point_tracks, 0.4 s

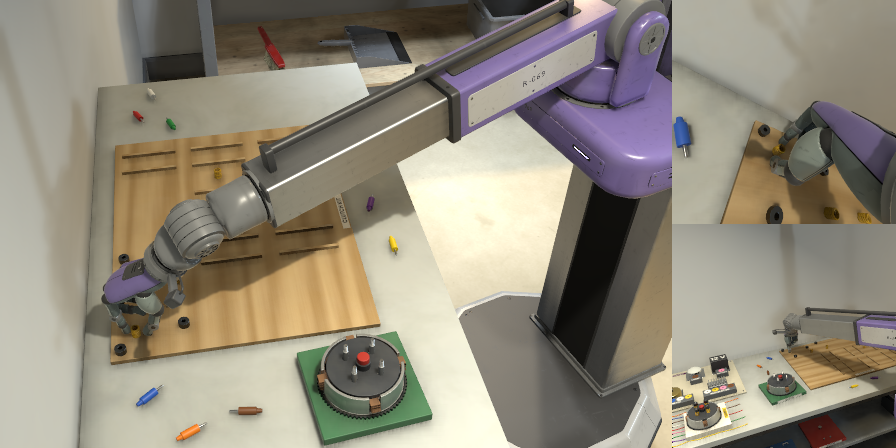R -310 160 1259, -1 75 66, -100 -6 5, 5, tips 15 29 122, 16 63 122, 6 36 86, -8 31 78, -18 32 70. Base. Camera 1847, 0 -74 -67
0: (121.6, 271.8, 1.180)
1: (142.5, 327.2, 1.259)
2: (126.5, 326.2, 1.260)
3: (0.015, 0.029, 0.122)
4: (0.016, 0.063, 0.122)
5: (0.006, 0.036, 0.086)
6: (-0.008, 0.031, 0.078)
7: (-0.018, 0.032, 0.070)
base: (0.000, 0.000, 0.000)

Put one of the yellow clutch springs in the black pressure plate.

0: (121.5, 271.8, 1.180)
1: (140.8, 327.1, 1.259)
2: (128.1, 326.3, 1.260)
3: (0.015, 0.036, 0.122)
4: (0.016, 0.062, 0.122)
5: (0.006, 0.036, 0.087)
6: (-0.008, 0.031, 0.077)
